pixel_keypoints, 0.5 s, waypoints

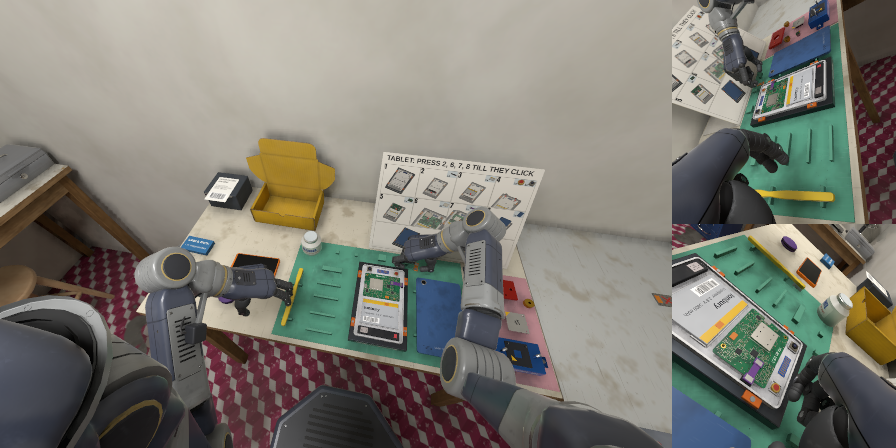R 217 130 743, 0 62 79, -99 -13 10, 25, tips 17 19 107, 16 75 108, 6 43 74, -10 40 66, -22 39 59. L -158 186 588, 1 63 78, -94 26 -20, 78, tips 15 0 124, 24 -93 125, 6 -93 125, -10 -40 66, -21 -39 60. Base. Camera 696, 0 -63 -78

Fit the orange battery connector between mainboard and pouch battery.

R592522523589559519571555521t499500500i500500500m500501499r500500500l501500499 L417584499407631498452609501t499500500i500500500m500499500r500500500l500500500 B500500500
